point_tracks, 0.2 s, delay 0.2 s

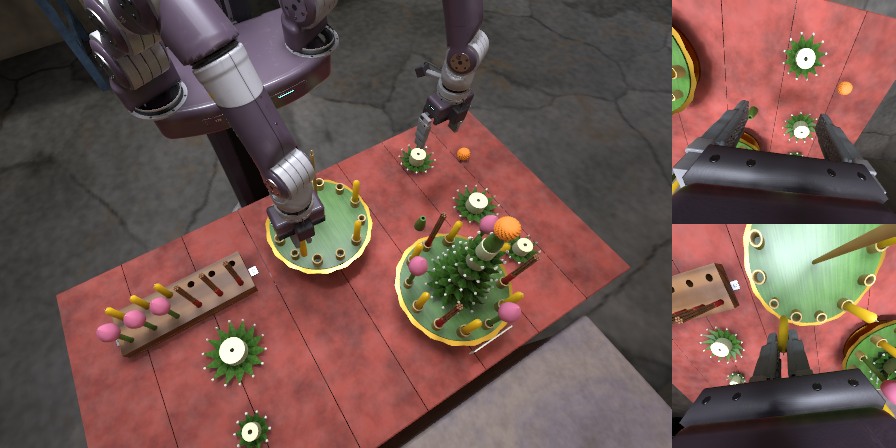R -72 29 723, 0 47 88, 89 -40 22, 15. L 250 -223 859, 0 46 89, 86 -45 23, 94. Base. Camera 1662, 0 -47 -89
0: (294.2, 207.2, 0.618)
1: (292.6, 240.3, 0.720)
2: (307.8, 233.4, 0.727)
10: (450.3, 94.1, 0.752)
11: (454.4, 123.8, 0.872)
12: (417.5, 141.6, 0.846)
base: (0.000, 0.000, 0.000)

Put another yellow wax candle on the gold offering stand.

0: (308.9, 208.4, 0.622)
1: (309.2, 239.9, 0.725)
2: (317.6, 235.6, 0.730)
10: (450.2, 94.1, 0.753)
11: (454.3, 123.8, 0.872)
12: (417.5, 141.6, 0.846)
